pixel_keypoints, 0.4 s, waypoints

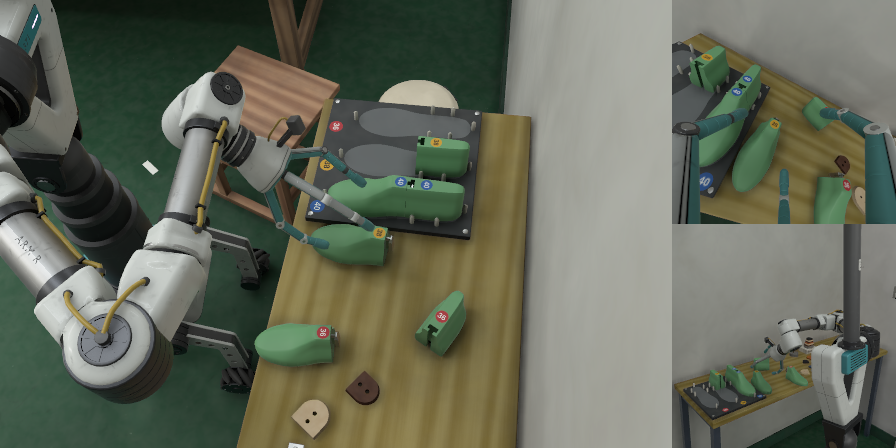R 22 -12 1047, 77 48 42, -27 84 -47, 123, tips 0 -68 200, 59 34 200, -59 34 200. Base. Camera 1025, -8 -51 -86

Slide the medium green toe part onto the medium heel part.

R468463543531477531516557550t500520500i484491500m517490500 B500500500
